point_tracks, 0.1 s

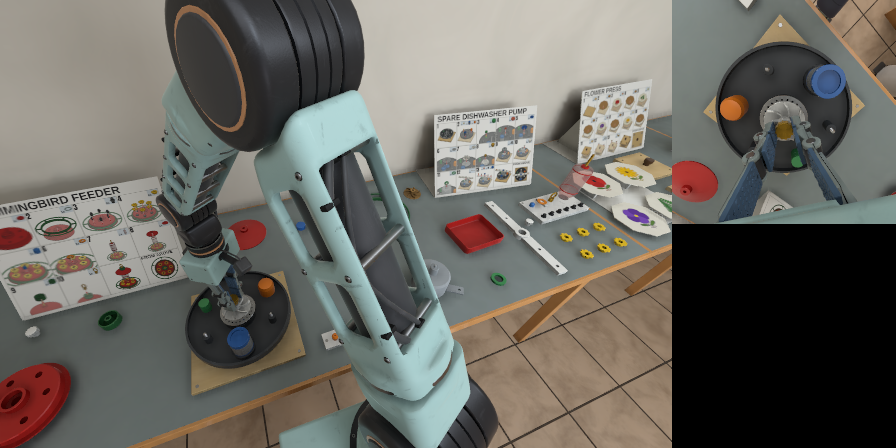R -237 167 662, 0 71 70, -22 69 -69, 24. Base. Camera 727, 0 -70 -71
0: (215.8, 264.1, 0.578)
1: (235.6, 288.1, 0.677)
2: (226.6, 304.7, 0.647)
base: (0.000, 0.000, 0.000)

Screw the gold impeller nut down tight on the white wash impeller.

0: (215.8, 263.3, 0.578)
1: (234.9, 292.1, 0.668)
2: (227.7, 298.2, 0.657)
